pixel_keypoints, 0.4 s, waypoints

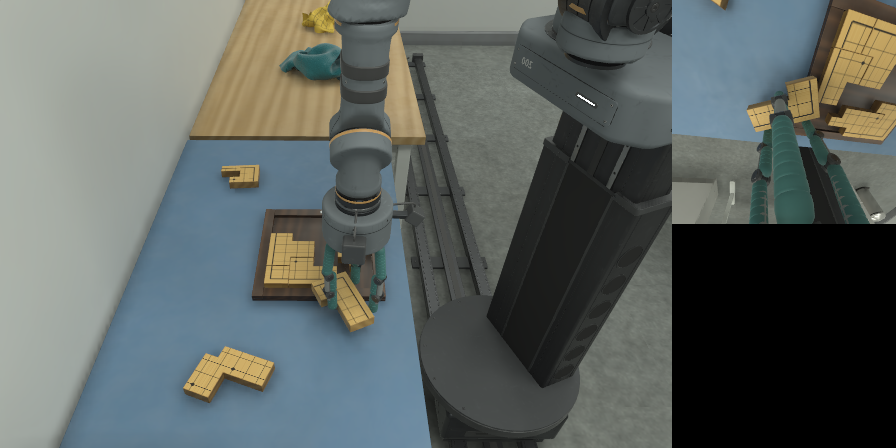R 29 116 823, 0 74 67, -81 -39 43, 61. Base. Camera 694, 1 -74 -67

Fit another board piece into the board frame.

R488458603508537612469532576 B500500500
